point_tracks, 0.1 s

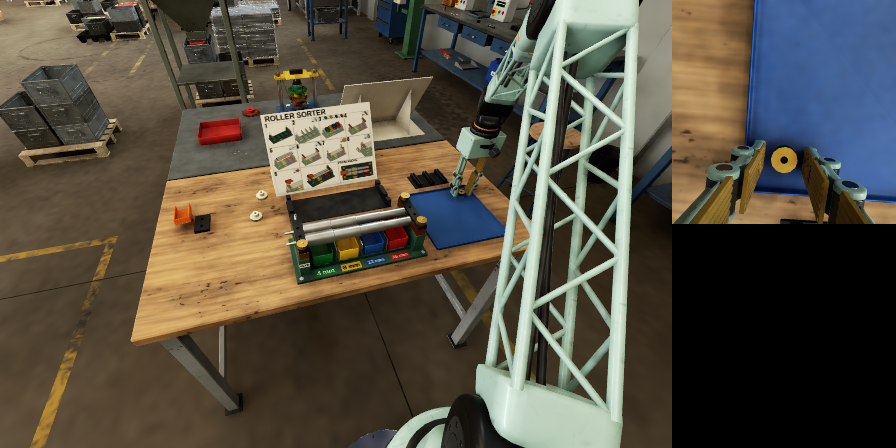R 486 -134 1134, 0 71 71, -98 13 -13, 46. Base. Head -15 45. Camera 738, 0 -71 -71
0: (471.3, 161.6, 1.049)
1: (469.1, 187.2, 1.138)
2: (453.2, 189.2, 1.129)
base: (0.000, 0.000, 0.000)
head: (-0.260, 0.785)

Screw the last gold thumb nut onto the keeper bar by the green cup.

0: (471.3, 161.6, 1.049)
1: (466.0, 187.6, 1.136)
2: (456.4, 188.8, 1.131)
head: (-0.262, 0.785)
